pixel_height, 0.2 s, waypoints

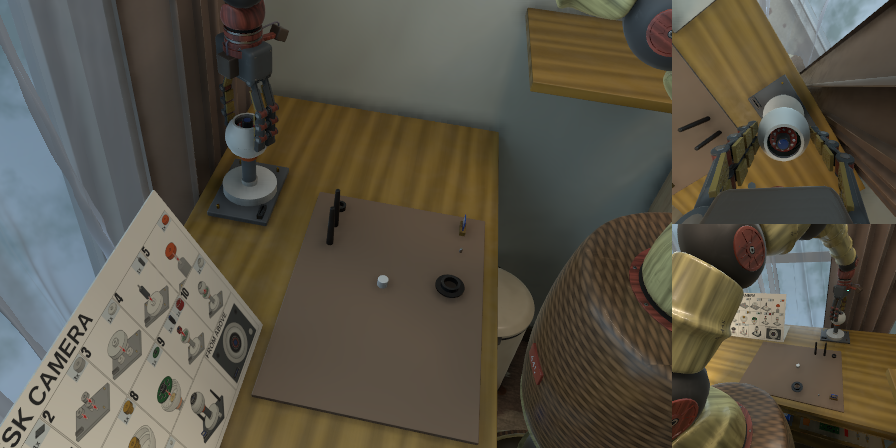R -124 667 940, -1 100 0, -75 -1 66, 81. Camera 829, 4 69 72, 100 -6 0

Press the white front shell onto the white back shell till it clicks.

R246127162500500500514
